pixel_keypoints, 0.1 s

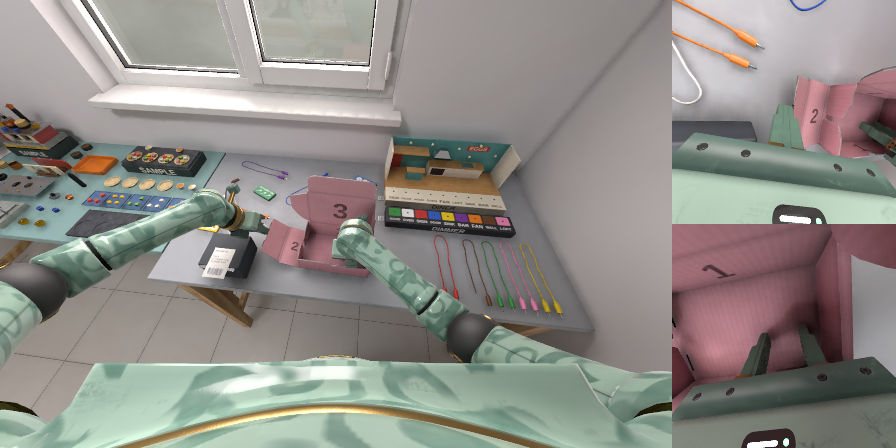R 49 108 706, 3 35 94, 99 8 -6, 40. L -225 21 703, 35 28 89, 93 0 -36, 0. Base. Head 0 54. Camera 653, 0 -58 -81

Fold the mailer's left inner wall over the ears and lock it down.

R516537513504550511525553510 L399483489434503476429503480 B500500500 E501500
